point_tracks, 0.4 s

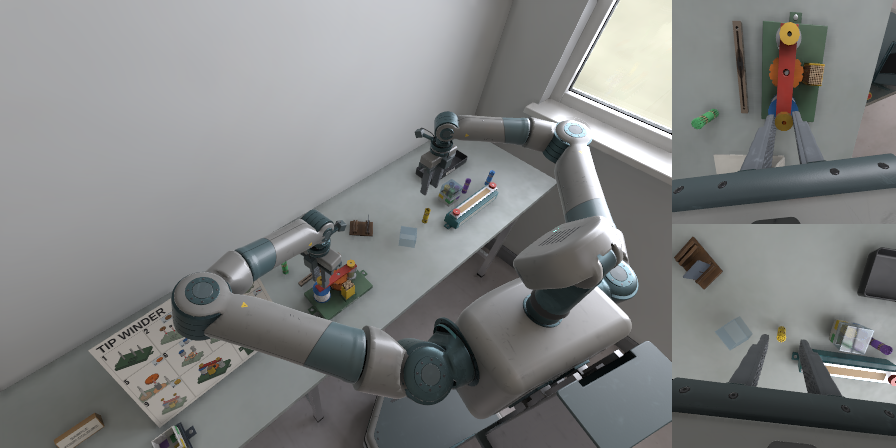R 337 -132 1275, 1 63 77, 78 -49 39, 48. L -46 172 1089, 1 64 77, 78 48 -41, 27. Base. Camera 1077, -1 -63 -77
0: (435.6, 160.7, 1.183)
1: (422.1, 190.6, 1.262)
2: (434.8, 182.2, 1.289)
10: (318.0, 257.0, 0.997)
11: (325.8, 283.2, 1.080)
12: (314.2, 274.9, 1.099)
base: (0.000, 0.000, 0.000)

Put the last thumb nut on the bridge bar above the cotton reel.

0: (435.7, 160.7, 1.183)
1: (422.1, 190.6, 1.262)
2: (434.8, 182.2, 1.289)
10: (318.3, 261.1, 1.013)
11: (325.2, 286.0, 1.097)
12: (315.3, 278.9, 1.113)
